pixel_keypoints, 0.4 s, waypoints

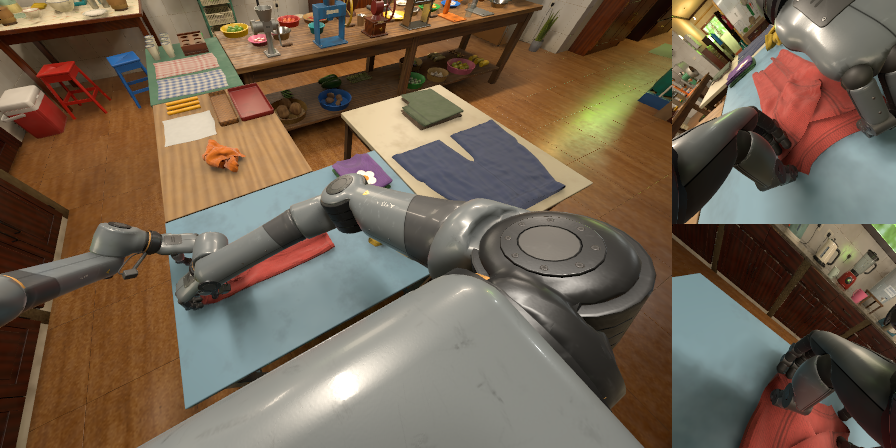R -380 221 657, 0 55 84, -89 38 -25, 26, tips 16 26 124, 25 68 125, 6 68 125, -15 69 121. L -440 116 728, 1 56 83, -89 38 -25, 25, tips 17 -26 124, 25 -67 124, 6 -67 124, -14 -68 121. Base. Camera 689, 0 -55 -83

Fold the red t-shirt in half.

R348591503378606501364615505t501503499i500498500m500500500r500496500 L343526504359556504370549501t500497500i500501500m500499501r500504500 B500500500
